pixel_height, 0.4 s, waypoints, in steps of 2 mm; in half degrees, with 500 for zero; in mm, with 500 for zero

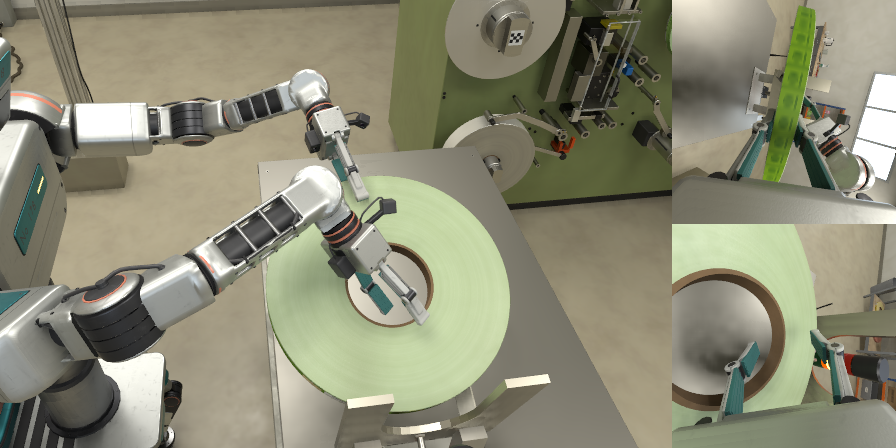R 131 812 641, 56 79 -23, 52 -56 -65, 88. L 59 750 869, 39 39 -83, 8 -92 -40, 30. Camera 2045, 1 69 72, 100 -2 0

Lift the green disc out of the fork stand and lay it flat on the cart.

R413327597500500499500 L356192650499500499470
